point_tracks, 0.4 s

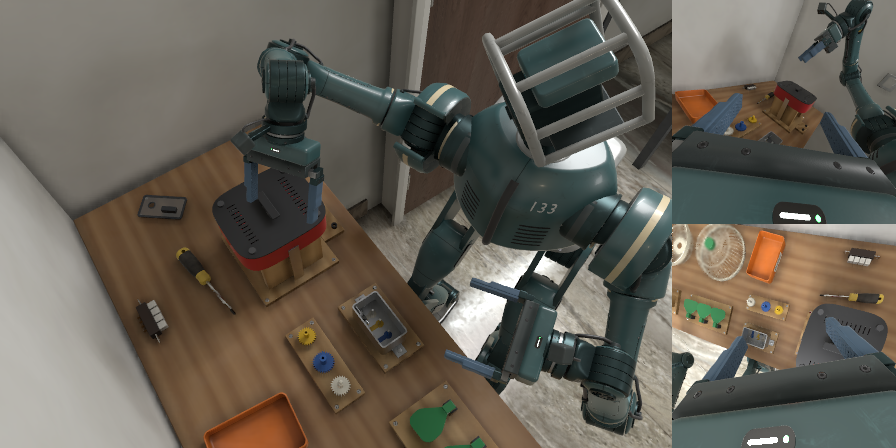R -91 -33 912, -8 86 51, -88 -31 37, 110. L 199 147 834, -90 -31 31, 40 -86 31, 110. Base. Camera 1090, -4 -52 -85
0: (283.0, 136.4, 0.850)
1: (313.9, 215.0, 0.887)
2: (249.1, 192.3, 0.936)
10: (544.2, 348.0, 0.797)
11: (478.1, 280.7, 0.854)
12: (450.6, 358.2, 0.814)
base: (0.000, 0.000, 0.000)

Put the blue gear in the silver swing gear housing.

0: (283.5, 140.2, 0.851)
1: (310.4, 217.0, 0.902)
2: (248.1, 187.3, 0.946)
10: (544.2, 347.9, 0.797)
11: (478.1, 280.6, 0.854)
12: (450.5, 358.2, 0.814)
